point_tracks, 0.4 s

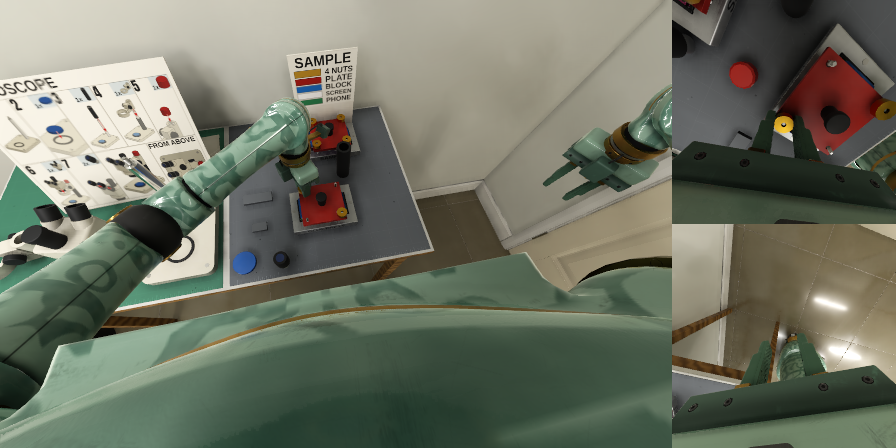R 497 -81 511, 0 39 92, 65 70 -30, 37. L -86 -95 604, 0 41 91, 55 76 -34, 25. Base. Camera 575, 0 -40 -92
0: (621.6, 149.4, 0.401)
1: (547.8, 178.1, 0.520)
2: (571.7, 194.9, 0.503)
10: (294.6, 155.8, 0.495)
11: (306.3, 192.9, 0.597)
12: (297.7, 180.8, 0.612)
base: (0.000, 0.000, 0.000)

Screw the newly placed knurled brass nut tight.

0: (621.7, 149.5, 0.401)
1: (547.8, 178.1, 0.520)
2: (571.8, 195.0, 0.503)
10: (294.6, 155.9, 0.495)
11: (303.6, 189.7, 0.601)
12: (300.3, 184.0, 0.608)
